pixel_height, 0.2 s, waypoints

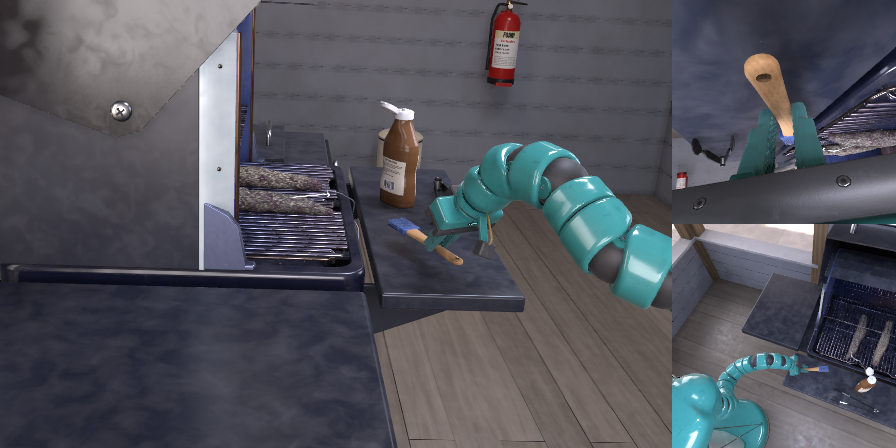R 197 494 1330, -30 75 60, -89 0 -45, 16. Camera 543, 2 33 94, 100 -6 0

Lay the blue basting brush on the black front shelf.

R439249031500501500484
